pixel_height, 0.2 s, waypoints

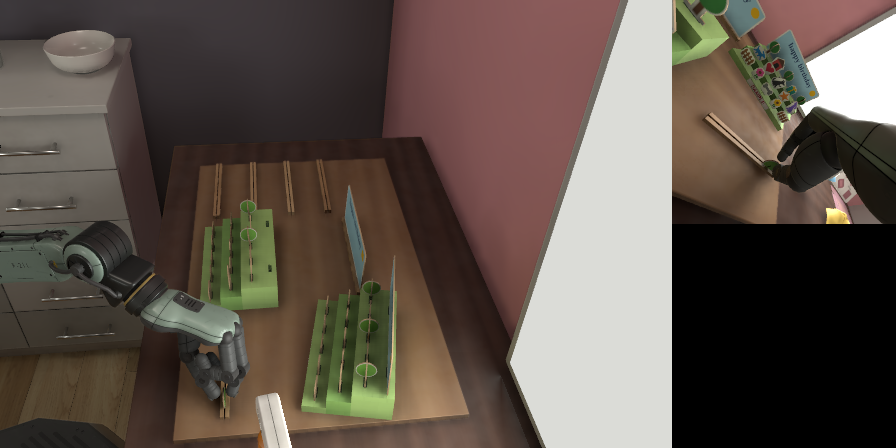R -145 746 541, 19 89 -43, 98 -21 -1, 0, tips 19 42 148, 22 69 151, 8 53 89, -13 48 80. Base. Camera 797, 2 63 78, 100 -3 0

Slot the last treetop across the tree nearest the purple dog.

R222388045500500500500t500507499i501490499m500500500r500500500 B500500500
